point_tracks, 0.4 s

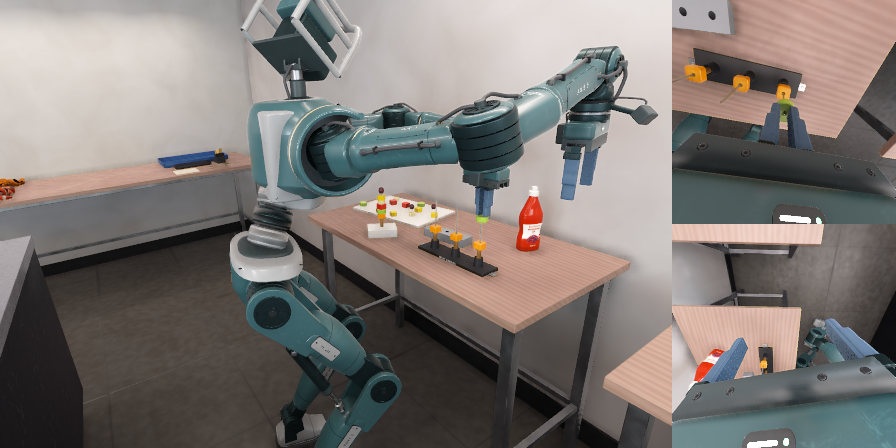R 455 -72 743, 5 94 34, -69 28 -66, 110. L 393 -34 1052, 6 94 33, 52 25 -82, 12. Base. Camera 518, -6 -94 -34
0: (587.3, 119.1, 0.701)
1: (586.1, 177.5, 0.786)
2: (566.2, 192.7, 0.700)
10: (485.1, 165.6, 1.013)
11: (487.2, 211.5, 1.039)
12: (477.2, 208.8, 1.065)
base: (0.000, 0.000, 0.000)

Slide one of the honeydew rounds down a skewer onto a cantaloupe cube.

0: (587.8, 119.3, 0.702)
1: (586.5, 177.7, 0.786)
2: (566.6, 192.8, 0.700)
10: (483.3, 187.8, 1.033)
11: (485.1, 232.2, 1.060)
12: (475.4, 229.0, 1.086)
